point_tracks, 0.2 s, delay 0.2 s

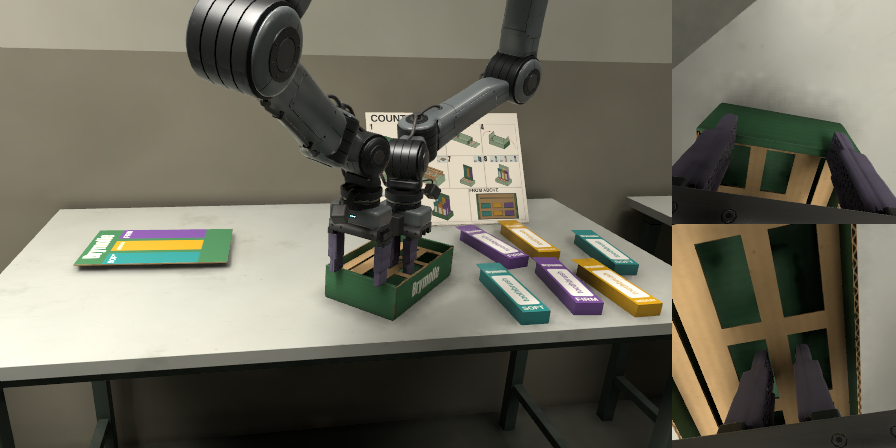R 123 81 1048, 0 94 34, 82 20 -54, 22. L 38 81 956, -3 94 35, -82 -22 53, 80. Base. Camera 481, 3 -94 -34
0: (402.5, 205.4, 1.008)
1: (390.1, 262.7, 1.060)
2: (409.4, 267.9, 1.037)
10: (359.8, 204.0, 0.914)
11: (333.4, 262.0, 0.983)
12: (381.6, 277.3, 0.930)
base: (0.000, 0.000, 0.000)

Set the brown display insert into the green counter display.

0: (402.6, 205.2, 1.008)
1: (388.2, 262.0, 1.062)
2: (412.2, 268.3, 1.035)
10: (359.1, 206.7, 0.916)
11: (332.8, 264.5, 0.985)
12: (380.9, 279.9, 0.932)
